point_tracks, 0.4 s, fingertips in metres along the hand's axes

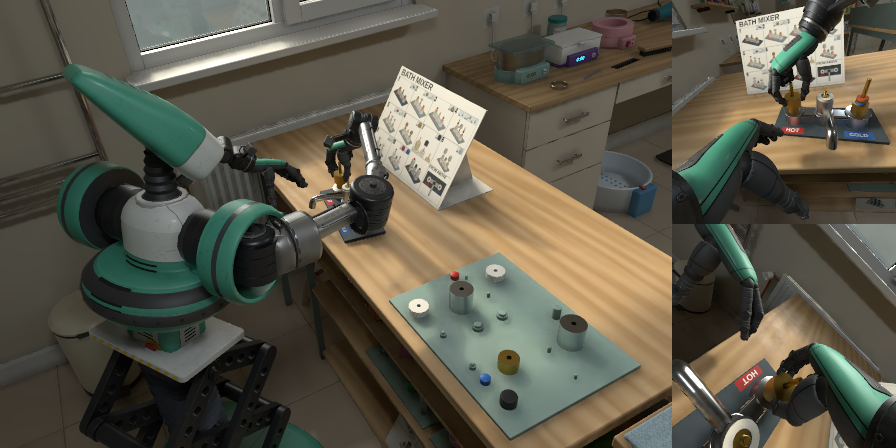R 13 -142 1645, 8 82 57, -59 -42 68, 33, tips 14 22 124, 24 69 125, 6 71 125, -10 42 56, -22 41 51. L -134 -87 1614, 44 86 26, -69 51 -51, 96, tips 15 12 123, 21 -106 124, 4 -106 125, -13 -107 122, -28 -104 102. Base. Camera 927, -10 -81 -58
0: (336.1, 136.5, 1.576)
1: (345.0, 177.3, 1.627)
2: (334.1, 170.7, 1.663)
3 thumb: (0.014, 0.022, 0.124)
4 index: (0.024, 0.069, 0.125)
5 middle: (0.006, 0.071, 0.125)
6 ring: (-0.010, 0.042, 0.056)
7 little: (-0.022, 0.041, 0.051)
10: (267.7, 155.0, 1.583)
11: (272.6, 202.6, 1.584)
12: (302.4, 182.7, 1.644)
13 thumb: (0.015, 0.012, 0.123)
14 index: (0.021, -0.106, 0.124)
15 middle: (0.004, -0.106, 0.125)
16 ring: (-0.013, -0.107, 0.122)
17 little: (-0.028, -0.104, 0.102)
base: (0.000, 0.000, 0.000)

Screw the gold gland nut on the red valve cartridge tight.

0: (336.1, 136.3, 1.576)
1: (342.1, 176.5, 1.631)
2: (336.9, 170.7, 1.660)
3 thumb: (0.018, 0.048, 0.117)
4 index: (0.022, 0.061, 0.123)
5 middle: (0.005, 0.059, 0.121)
6 ring: (-0.011, 0.044, 0.056)
7 little: (-0.021, 0.041, 0.051)
10: (267.8, 155.0, 1.583)
11: (272.6, 202.6, 1.585)
12: (302.5, 182.7, 1.644)
